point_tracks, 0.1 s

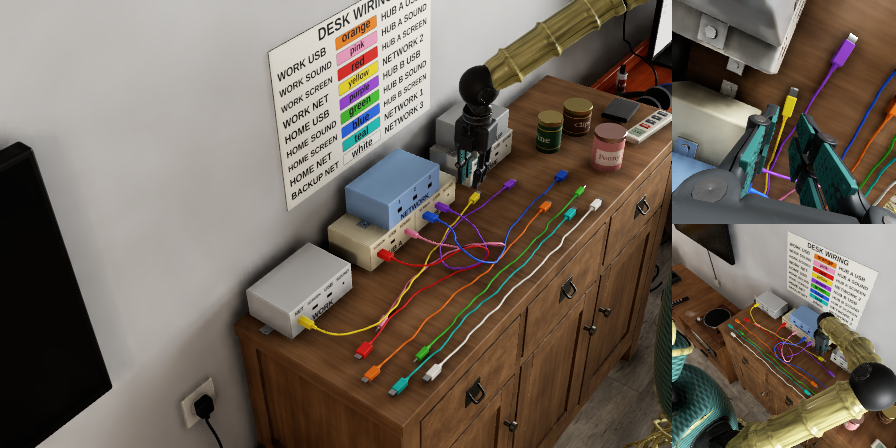R 311 -113 1942, 3 77 63, 83 33 -45, 24. Camera 1211, -6 -78 -62
0: (474.8, 129.4, 1.865)
1: (462.6, 170.7, 1.951)
2: (479.8, 176.5, 1.932)

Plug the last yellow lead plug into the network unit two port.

0: (476.2, 142.6, 1.877)
1: (462.4, 182.1, 1.965)
2: (478.8, 188.4, 1.947)
